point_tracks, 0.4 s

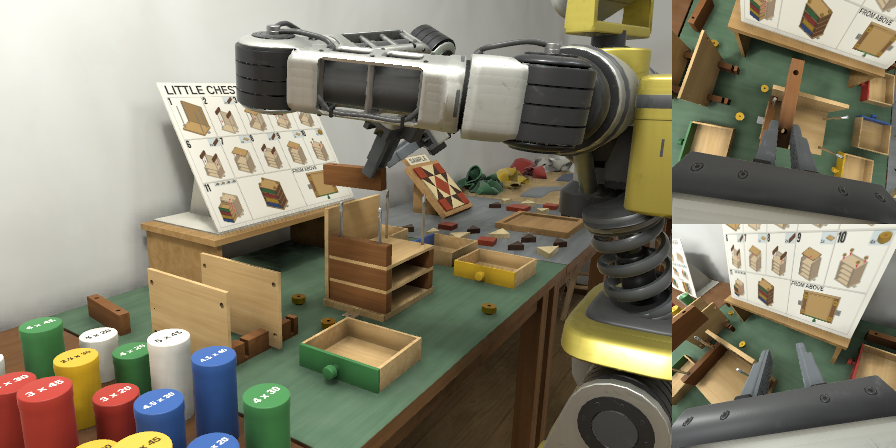R 111 -134 1164, -82 57 9, -7 -24 97, 34. L 65 -94 936, -35 78 52, 59 -25 77, 17. Base. Camera 383, 0 -97 -23
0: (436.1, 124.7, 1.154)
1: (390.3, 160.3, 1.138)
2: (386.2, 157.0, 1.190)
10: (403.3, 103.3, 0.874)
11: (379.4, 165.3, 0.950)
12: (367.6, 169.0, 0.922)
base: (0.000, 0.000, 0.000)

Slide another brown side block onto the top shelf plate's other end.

0: (436.1, 124.7, 1.154)
1: (390.3, 160.2, 1.138)
2: (386.2, 157.0, 1.190)
10: (444.9, 102.9, 0.946)
11: (416.8, 162.3, 1.012)
12: (411.3, 163.5, 0.996)
